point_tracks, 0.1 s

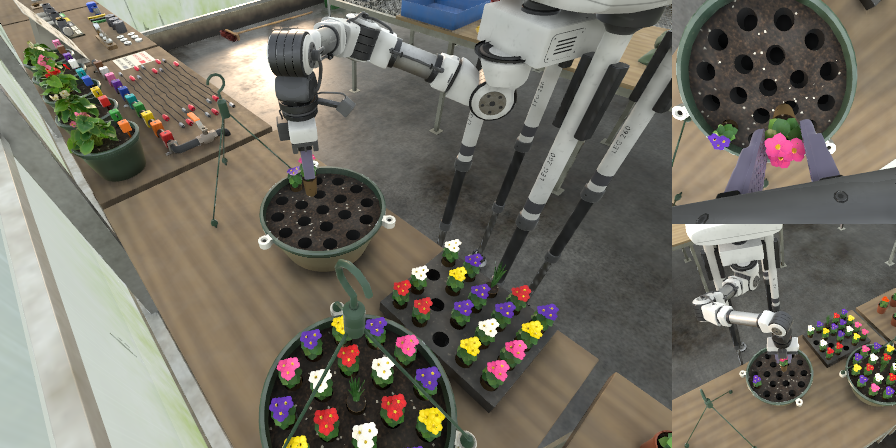R -57 -118 727, 6 68 73, 14 72 -68, 33. Base. Camera 1557, -5 -68 -73
0: (299.4, 112.4, 0.639)
1: (306.2, 157.9, 0.745)
2: (308.4, 173.6, 0.708)
base: (0.000, 0.000, 0.000)

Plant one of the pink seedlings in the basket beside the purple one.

0: (277.5, 105.2, 0.665)
1: (286.8, 150.3, 0.770)
2: (288.1, 164.8, 0.735)
